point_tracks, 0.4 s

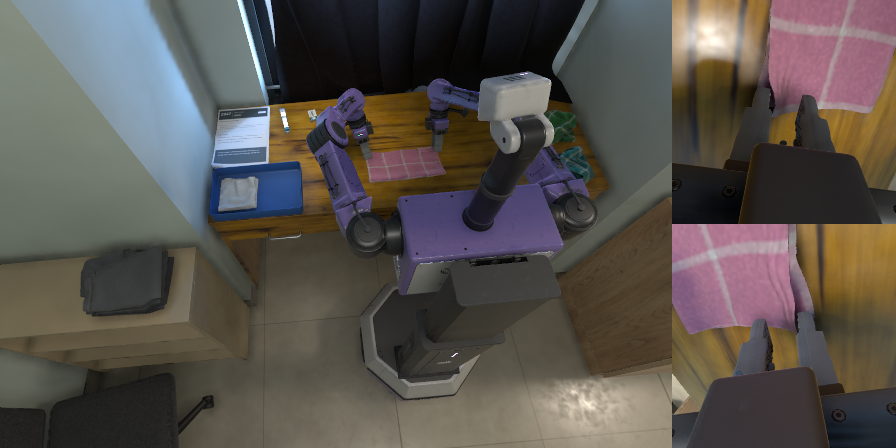R 377 -292 1447, 10 75 65, -6 -65 76, 24. L 116 -265 1444, 31 71 63, 6 65 -76, 24. Base. Camera 1179, -4 -47 -88
0: (437.8, 115.3, 1.369)
1: (437.1, 148.1, 1.431)
2: (434.1, 142.3, 1.464)
10: (357.2, 124.4, 1.368)
11: (366.7, 155.3, 1.428)
12: (365.3, 149.4, 1.461)
base: (0.000, 0.000, 0.000)

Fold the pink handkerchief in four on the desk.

0: (439.7, 111.0, 1.354)
1: (437.5, 142.4, 1.432)
2: (434.5, 134.0, 1.463)
10: (355.7, 120.2, 1.353)
11: (364.8, 149.7, 1.429)
12: (363.2, 141.1, 1.460)
